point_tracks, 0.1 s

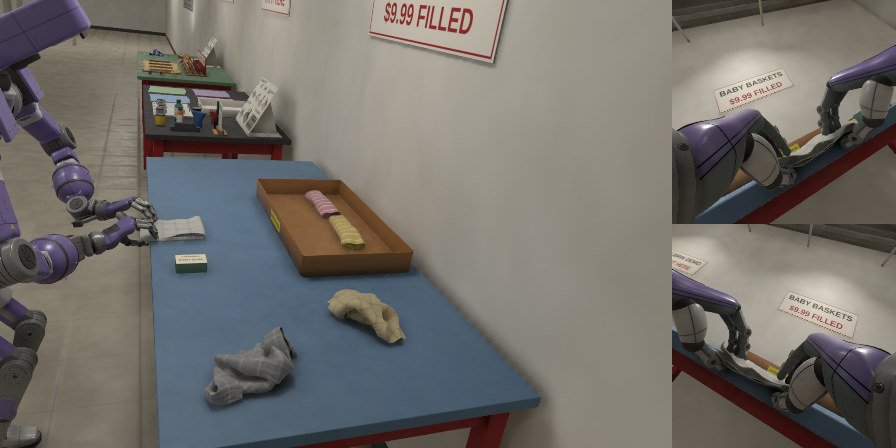R -554 39 1568, 57 33 76, 54 -84 -4, 20, tips 16 29 124, 21 63 125, 4 63 125, -13 64 122. L -585 0 1653, 79 60 14, -61 74 28, 21, tips 15 -29 124, 21 -64 125, 4 -66 125, -13 -63 122. Base. Camera 694, 12 -92 -37
0: (111.4, 222.8, 1.477)
1: (143.7, 241.9, 1.569)
2: (150.8, 230.5, 1.567)
3: (0.016, 0.029, 0.124)
4: (0.021, 0.063, 0.125)
5: (0.004, 0.063, 0.125)
6: (-0.013, 0.064, 0.122)
10: (114.5, 199.5, 1.636)
11: (143.8, 227.8, 1.658)
12: (150.5, 218.1, 1.647)
13: (0.015, -0.029, 0.124)
14: (0.021, -0.064, 0.125)
15: (0.004, -0.066, 0.125)
16: (-0.013, -0.063, 0.122)
base: (0.000, 0.000, 0.000)

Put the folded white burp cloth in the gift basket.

0: (110.9, 222.1, 1.476)
1: (143.9, 240.5, 1.567)
2: (149.9, 230.8, 1.566)
3: (0.014, 0.032, 0.124)
4: (0.021, 0.061, 0.125)
5: (0.004, 0.060, 0.125)
6: (-0.013, 0.061, 0.122)
10: (114.2, 198.9, 1.634)
11: (145.1, 224.7, 1.654)
12: (148.4, 220.0, 1.649)
13: (0.016, -0.045, 0.120)
14: (0.020, -0.055, 0.123)
15: (0.004, -0.061, 0.124)
16: (-0.013, -0.060, 0.122)
